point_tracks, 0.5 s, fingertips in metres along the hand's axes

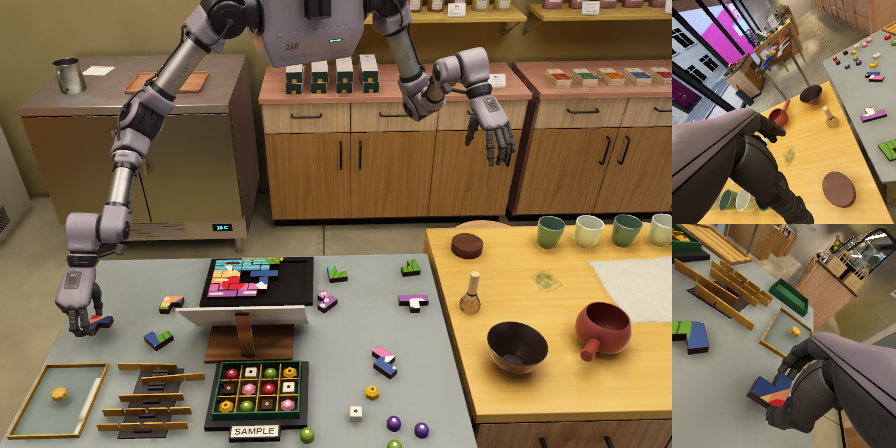R -573 231 1262, 1 82 57, -8 57 -82, 45, tips 15 16 124, 23 76 125, 5 77 125, -12 42 56, -28 39 51. L 376 -189 1389, 1 82 57, -40 -52 75, 96, tips 15 12 123, 26 -105 124, 5 -106 125, -16 -106 122, -40 -102 103. Base. Camera 953, -1 -82 -57
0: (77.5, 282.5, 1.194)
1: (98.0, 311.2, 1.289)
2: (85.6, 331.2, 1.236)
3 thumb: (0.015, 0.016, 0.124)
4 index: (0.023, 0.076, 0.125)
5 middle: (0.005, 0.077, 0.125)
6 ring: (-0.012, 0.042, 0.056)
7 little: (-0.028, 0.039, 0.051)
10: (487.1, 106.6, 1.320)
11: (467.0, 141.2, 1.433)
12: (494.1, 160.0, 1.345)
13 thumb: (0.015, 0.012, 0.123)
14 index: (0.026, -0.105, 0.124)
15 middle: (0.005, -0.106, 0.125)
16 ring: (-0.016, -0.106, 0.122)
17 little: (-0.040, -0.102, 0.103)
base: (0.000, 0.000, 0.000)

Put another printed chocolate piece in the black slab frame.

0: (95.6, 275.5, 1.204)
1: (108.0, 307.3, 1.292)
2: (109.9, 321.0, 1.254)
3 thumb: (0.016, 0.026, 0.123)
4 index: (0.023, 0.071, 0.124)
5 middle: (0.005, 0.072, 0.124)
6 ring: (-0.011, 0.041, 0.057)
7 little: (-0.027, 0.039, 0.051)
10: (487.1, 106.6, 1.320)
11: (467.1, 141.2, 1.433)
12: (494.1, 159.9, 1.345)
